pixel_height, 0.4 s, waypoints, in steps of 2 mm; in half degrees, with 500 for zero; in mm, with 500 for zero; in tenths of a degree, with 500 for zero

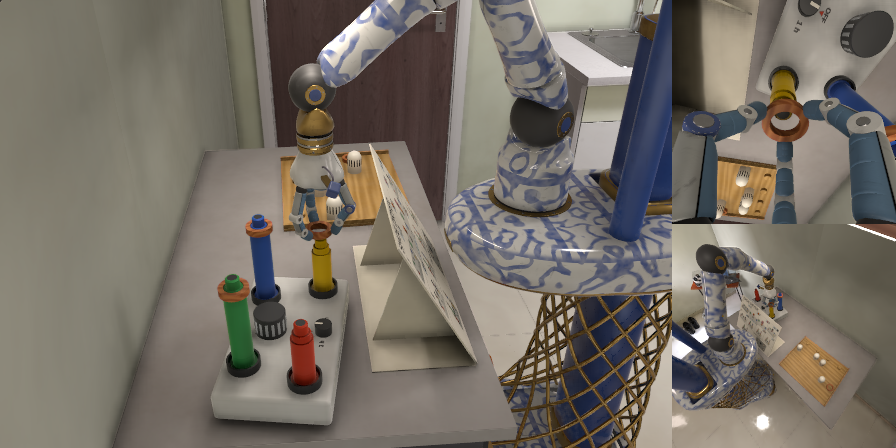R -46 552 920, 0 100 0, -98 0 19, 41, tips 0 -27 146, 25 15 146, -25 15 146. Base. Camera 1552, -2 51 86, 100 3 0

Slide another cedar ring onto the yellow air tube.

R320228496500499500485t500510497i487492495m514493495 B500500500
